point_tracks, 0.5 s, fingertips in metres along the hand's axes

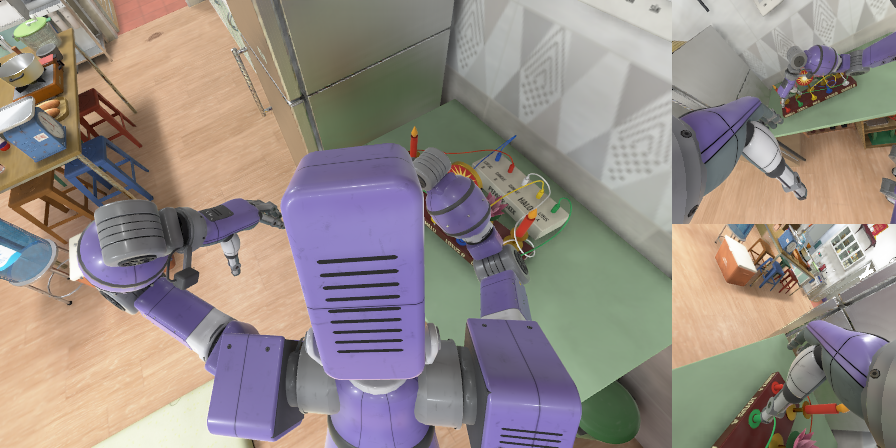R 154 -102 891, 27 23 93, -83 -43 35, 71, tips 16 -12 123, 15 106 123, 6 43 74, -10 40 66. L -142 40 586, 17 49 85, -63 72 -29, 96, tips 15 12 123, 21 -106 124, 4 -106 125, -13 -107 122. Base. Camera 924, -17 -49 -85
0: (384.8, 169.6, 0.779)
1: (405.1, 192.9, 0.875)
2: (375.8, 180.0, 0.907)
3 thumb: (0.016, -0.012, 0.123)
4 index: (0.015, 0.106, 0.123)
5 middle: (0.006, 0.043, 0.074)
6 ring: (-0.010, 0.040, 0.066)
10: (227.4, 210.1, 0.483)
11: (234.7, 268.8, 0.569)
12: (279.1, 221.8, 0.602)
13 thumb: (0.015, 0.012, 0.123)
14 index: (0.021, -0.106, 0.124)
15 middle: (0.004, -0.106, 0.125)
16 ring: (-0.013, -0.107, 0.122)
base: (0.000, 0.000, 0.000)

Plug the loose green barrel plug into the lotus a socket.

0: (372.0, 172.7, 0.727)
1: (398.7, 195.9, 0.818)
2: (366.3, 186.6, 0.854)
4 index: (0.015, 0.105, 0.124)
6 ring: (-0.010, 0.040, 0.065)
10: (227.4, 210.0, 0.483)
11: (234.7, 268.8, 0.569)
12: (279.0, 221.8, 0.602)
